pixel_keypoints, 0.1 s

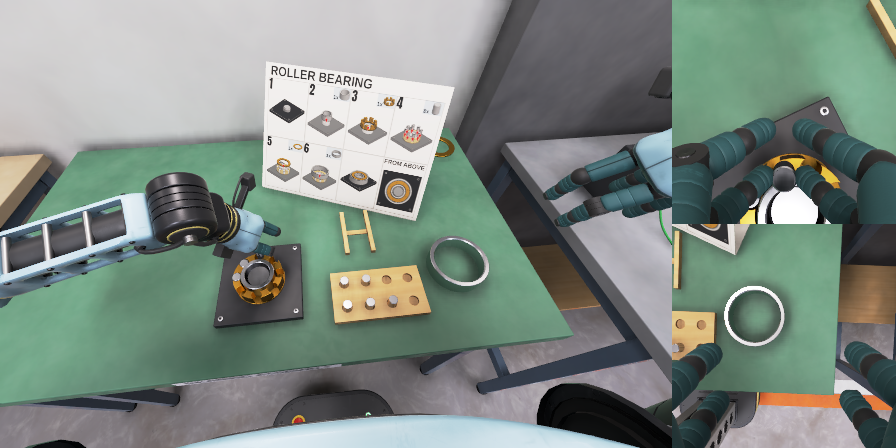R 332 -29 343, -5 32 95, 99 -12 9, 78, tips 19 -48 131, 19 47 131, -19 47 131, -19 -47 131. L -149 28 533, 15 21 97, 94 27 -21, 10, tips 18 13 131, 19 -13 131, -19 -14 132, -19 15 132. Base. Camera 538, 0 -60 -80

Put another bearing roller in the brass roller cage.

R876381501720472500793458501i500500500m500500500r500500500 L391508527429527522416521521t500500500i500500499m500509497r500490496 B500500500
